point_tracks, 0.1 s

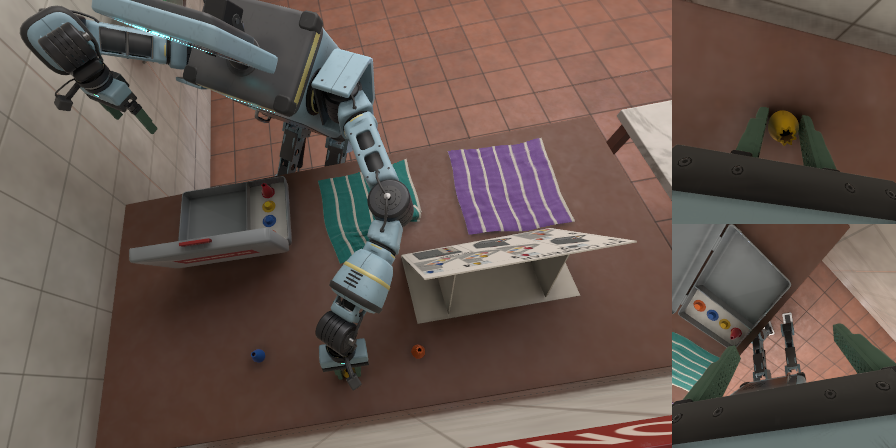R -501 -256 896, 11 43 90, -88 -38 29, 110. L 33 380 928, 15 71 69, -98 17 4, 37. Base. Camera 1816, -11 -43 -90
0: (98.8, 82.0, 0.789)
1: (151.9, 127.5, 0.877)
2: (114.2, 112.1, 0.915)
10: (341.4, 349.6, 0.846)
11: (337.1, 373.1, 0.930)
12: (358.9, 369.7, 0.927)
base: (0.000, 0.000, 0.000)

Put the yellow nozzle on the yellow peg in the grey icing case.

10: (341.4, 349.5, 0.846)
11: (337.6, 373.0, 0.930)
12: (358.4, 369.8, 0.927)
